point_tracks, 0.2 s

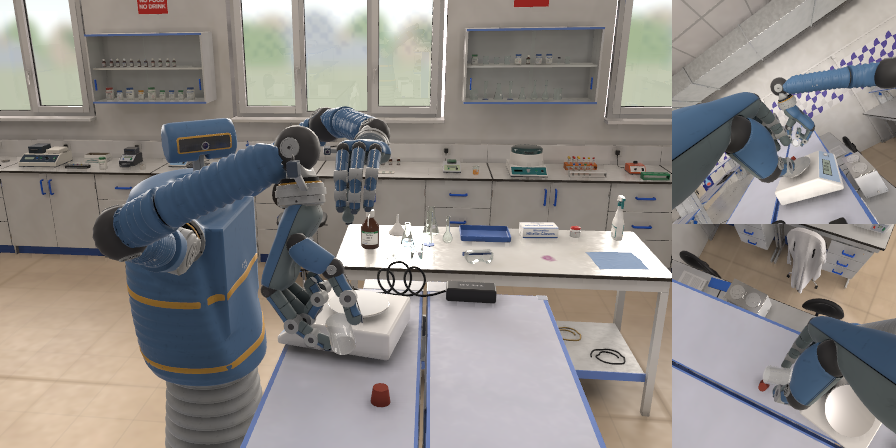R 0 173 1092, 64 75 -14, -72 65 24, 22, tips 26 41 198, 28 108 200, 11 70 107, -19 67 95. L 25 -35 1414, -11 91 -39, 11 40 91, 31, tips 26 -47 198, 37 -103 200, 7 -104 200, -22 -104 194. Camera 619, -2 -95 -31
0: (290.7, 270.6, 1.109)
1: (344.1, 316.9, 1.087)
2: (326.4, 332.2, 1.097)
3: (0.026, 0.041, 0.198)
4: (0.028, 0.108, 0.200)
5: (0.011, 0.070, 0.107)
6: (-0.019, 0.067, 0.095)
10: (352.1, 159.2, 1.461)
11: (347.6, 211.7, 1.437)
12: (345.5, 201.9, 1.391)
13: (0.026, -0.047, 0.198)
14: (0.037, -0.103, 0.200)
15: (0.007, -0.104, 0.200)
16: (-0.022, -0.104, 0.194)

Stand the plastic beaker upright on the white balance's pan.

0: (290.6, 265.9, 1.117)
1: (343.7, 310.9, 1.096)
2: (334.0, 320.8, 1.106)
3: (0.026, 0.046, 0.197)
4: (0.028, 0.104, 0.199)
13: (0.027, -0.047, 0.198)
14: (0.037, -0.104, 0.200)
15: (0.007, -0.105, 0.200)
